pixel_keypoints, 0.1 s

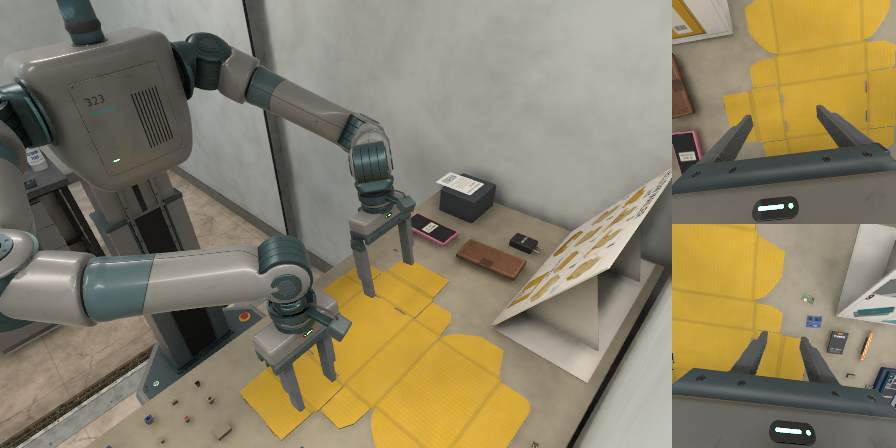R -37 271 678, 12 82 56, -71 46 -53, 60. L 114 107 873, 19 85 48, -71 46 -53, 119. Base. Camera 715, -8 -80 -60

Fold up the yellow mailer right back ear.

R470697518488752503470777534 L543520521 B500500500
